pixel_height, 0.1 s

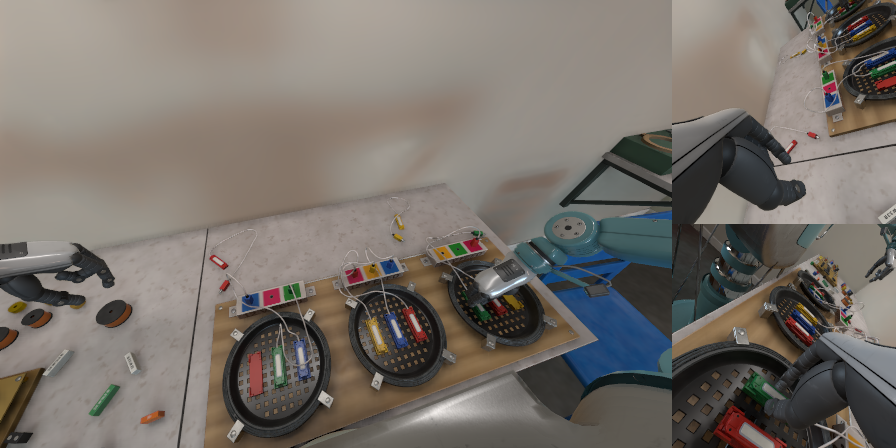R 324 501 213, 1 100 0, -97 1 -23, 4, tips 16 33 124, 16 58 125, 7 45 64. L -413 355 170, 0 100 0, -69 1 -72, 14, tips 15 -26 124, 15 -67 126, 6 -44 74. Base. Head -16 48. Camera 524, 0 74 67, 100 0 0

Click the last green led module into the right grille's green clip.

R473303010500500500496t504535483i507470485m500500501 L091289169500500500499t500500499i501500499m500500500 B500500500 E501500
